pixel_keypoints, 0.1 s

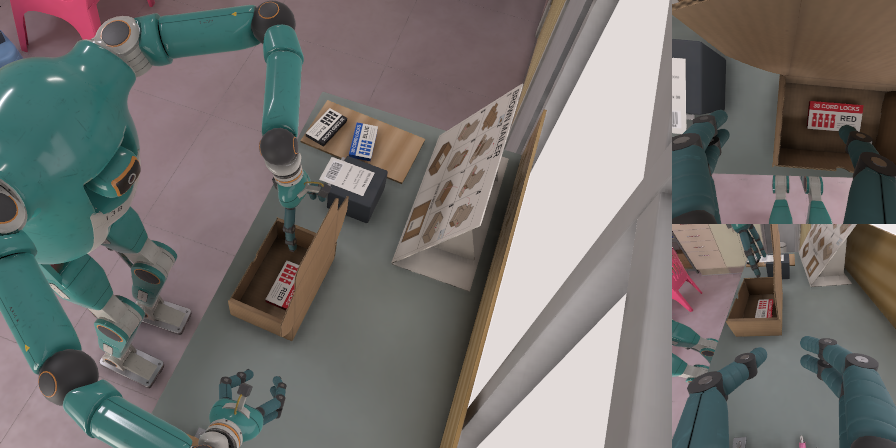R -136 288 1201, 28 -35 90, 93 34 -15, 36, tips 0 -28 146, 12 26 146, -12 26 146. L -68 -10 1453, 18 59 79, -37 78 -51, 124, tips 0 71 146, 12 -69 146, -12 -70 147. Base. Camera 1358, 6 -53 -84

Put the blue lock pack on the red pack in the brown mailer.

R397795500412726499438742500t500500500i500500500m500500500 L469404523468493524491423521t500500500i500500500m500500500 B500500500
